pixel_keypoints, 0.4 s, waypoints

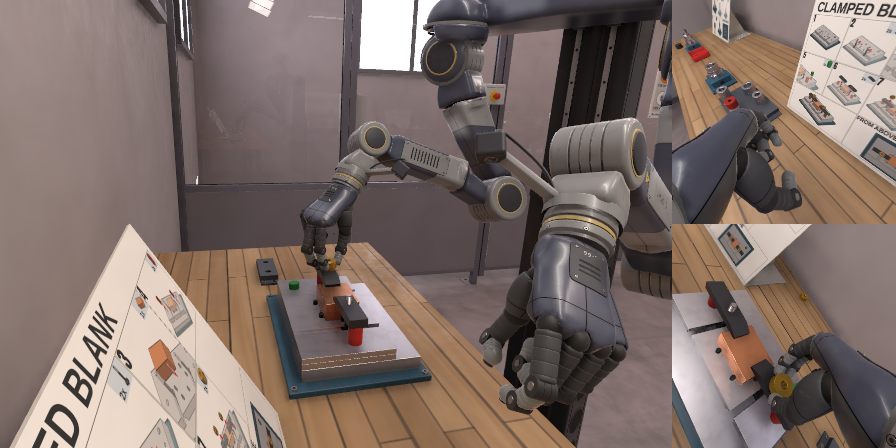R -13 67 805, -2 96 27, -71 17 -69, 24, tips 16 27 124, 24 64 125, 6 67 125, -10 40 59, -21 39 53. L 132 135 370, -45 85 28, 9 -27 96, 22, tips 17 -21 106, 17 -72 108, 6 -44 74, -10 -41 66, -21 -39 59. Base. Camera 1212, 3 -96 -27

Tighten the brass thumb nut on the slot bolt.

R493457502500553484485552522t500514496i499493498m500490496r499502498l500501499 L741564501649716506664767494t500500500i500500500r500500500l500499499 B500500500
